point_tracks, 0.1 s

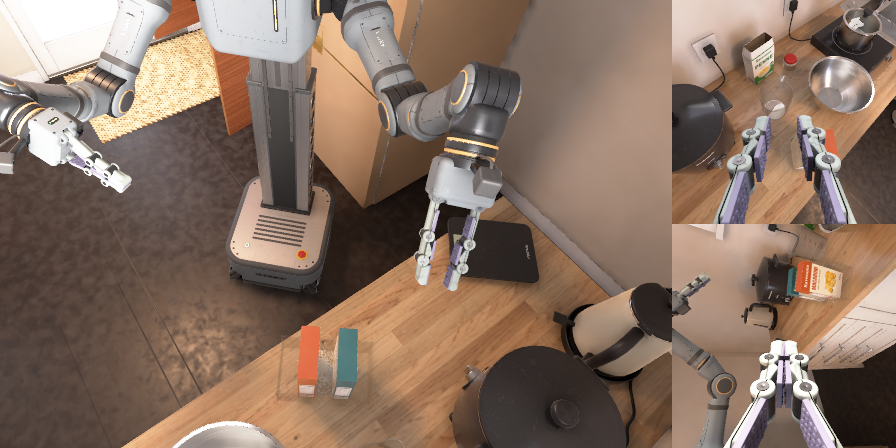R -361 -73 741, 81 57 15, -48 50 72, 0. L 133 62 584, -21 96 19, -98 -20 -7, 26. Camera 988, 6 -52 -85
0: (51.7, 136.1, 0.724)
1: (118.0, 175.7, 0.734)
2: (116.4, 182.6, 0.749)
10: (461.2, 180.5, 0.561)
11: (420.1, 267.3, 0.582)
12: (454.4, 273.9, 0.585)

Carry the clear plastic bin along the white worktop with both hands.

0: (68.6, 164.2, 0.708)
1: (135.2, 200.5, 0.708)
2: (134.8, 207.5, 0.723)
10: (443.4, 183.9, 0.517)
11: (406.6, 279.2, 0.542)
12: (444.1, 283.4, 0.545)
